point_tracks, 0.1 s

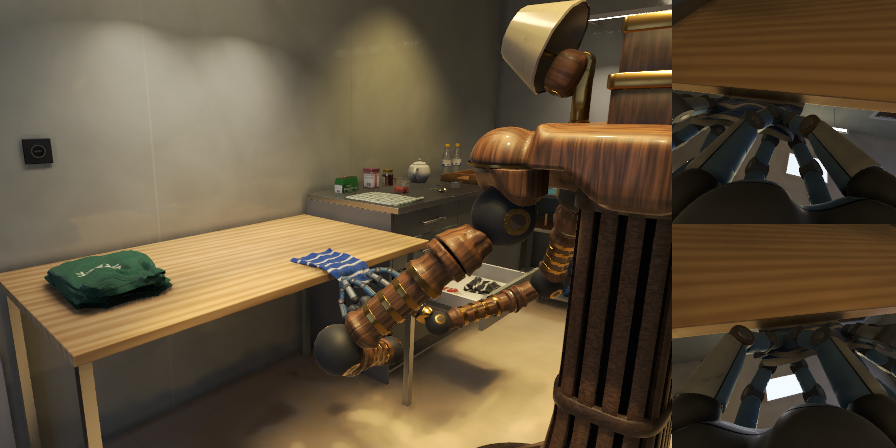R 118 185 1676, -79 -52 32, -13 -36 -92, 4, tips 0 -12 175, 10 -3 173, -3 11 174, -13 2 174. L 31 204 1588, -45 -61 65, -82 58 -4, 0, tips 0 6 181, 11 0 182, -2 -13 182, -14 -7 180. Base. Camera 1319, 0 -98 -22
0: (396.5, 294.8, 1.638)
1: (368.5, 276.2, 1.687)
2: (368.1, 274.5, 1.665)
3: (0.000, -0.012, 0.175)
4: (0.010, -0.003, 0.173)
5: (-0.003, 0.011, 0.174)
6: (-0.013, 0.002, 0.174)
10: (361.8, 309.8, 1.510)
11: (341.8, 285.6, 1.588)
12: (346.7, 282.1, 1.589)
13: (0.000, 0.006, 0.181)
14: (0.011, 0.000, 0.182)
15: (-0.002, -0.013, 0.182)
16: (-0.014, -0.007, 0.180)
base: (0.000, 0.000, 0.000)

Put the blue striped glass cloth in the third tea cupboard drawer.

0: (398.7, 290.1, 1.628)
1: (369.5, 274.0, 1.681)
2: (368.9, 272.2, 1.663)
3: (0.000, 0.011, 0.158)
4: (-0.022, 0.000, 0.147)
5: (0.000, -0.022, 0.147)
6: (0.021, 0.000, 0.147)
10: (363.7, 305.2, 1.500)
11: (342.6, 283.8, 1.583)
12: (347.3, 280.0, 1.584)
13: (0.000, -0.031, 0.154)
14: (-0.038, 0.000, 0.138)
15: (0.000, 0.038, 0.138)
16: (0.034, 0.000, 0.140)
